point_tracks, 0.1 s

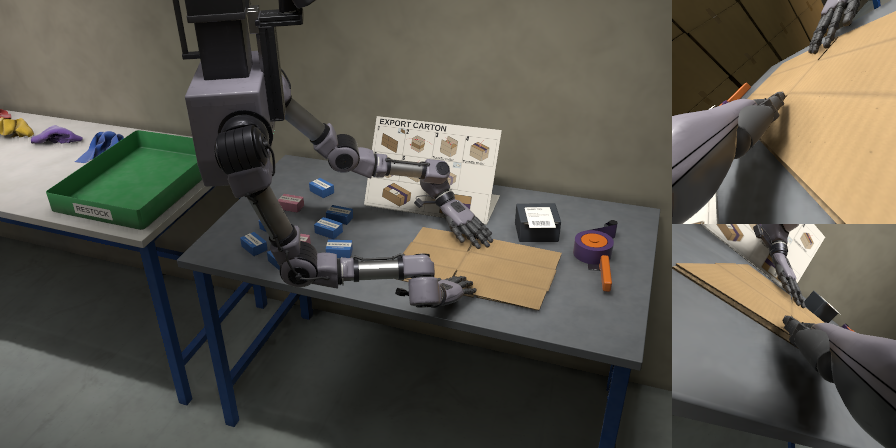R 301 238 1995, 19 71 68, 53 -65 54, 30, tips 55 104 74, 30 143 97, 5 155 99, -20 145 96, -44 120 88. L 393 64 2257, 20 91 36, -55 -20 81, 31, tips 55 -104 74, 30 -143 97, 5 -156 100, -20 -145 97, -44 -120 88. Base. Camera 2043, -7 -84 -54
0: (439.3, 280.4, 1.914)
1: (439.2, 315.3, 1.982)
2: (447.4, 302.2, 2.009)
3: (0.055, 0.104, 0.074)
4: (0.030, 0.143, 0.097)
5: (0.005, 0.155, 0.099)
6: (-0.020, 0.145, 0.096)
7: (-0.044, 0.120, 0.088)
10: (454.8, 208.3, 2.213)
11: (454.5, 241.6, 2.277)
12: (465.7, 245.2, 2.236)
13: (0.055, -0.104, 0.074)
14: (0.030, -0.143, 0.097)
15: (0.005, -0.156, 0.100)
16: (-0.020, -0.145, 0.097)
17: (-0.044, -0.120, 0.088)
base: (0.000, 0.000, 0.000)

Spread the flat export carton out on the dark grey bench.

0: (435.1, 286.2, 1.908)
1: (434.8, 321.3, 1.974)
2: (443.0, 308.8, 2.001)
4: (0.030, 0.142, 0.098)
5: (0.005, 0.155, 0.101)
6: (-0.020, 0.145, 0.097)
7: (-0.045, 0.122, 0.085)
10: (446.4, 213.2, 2.212)
11: (446.0, 246.3, 2.276)
12: (456.6, 250.1, 2.237)
14: (0.030, -0.144, 0.096)
15: (0.005, -0.154, 0.102)
16: (-0.020, -0.145, 0.098)
17: (-0.045, -0.122, 0.085)
